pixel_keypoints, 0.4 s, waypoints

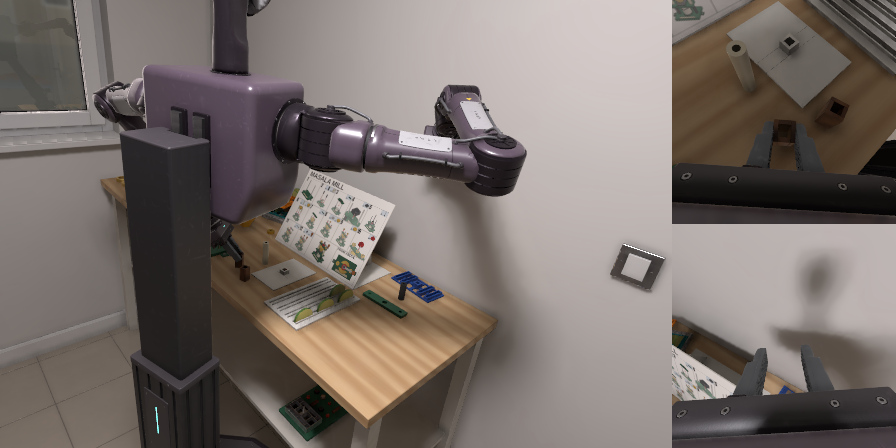R 306 -204 1229, 13 28 95, 96 19 -18, 37. L -318 103 1360, 53 79 31, -4 39 -92, 22. Base. Camera 721, 10 -91 -40

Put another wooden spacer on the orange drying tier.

R607366499 L381468488404513500406509485 B500500500
